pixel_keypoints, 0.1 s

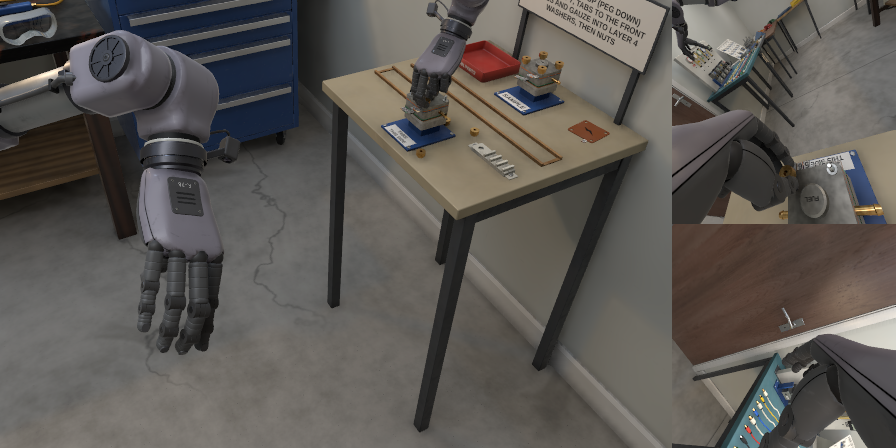R -172 84 660, -38 87 31, 56 48 -67, 96, tips 15 -12 123, 26 105 124, 5 106 125, -16 106 122, -40 102 103. L 191 -267 1356, -2 75 66, 64 -50 59, 10, tips 16 -34 124, 22 -59 125, 5 -59 125, -12 -43 56, -28 -40 51. Base. Camera 797, 3 -75 -66

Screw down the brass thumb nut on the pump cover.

R371468500314575500357670500t500500500 L595233500592311496584313504t503472487i499515494m500513494r500500500l500501500 B500500500
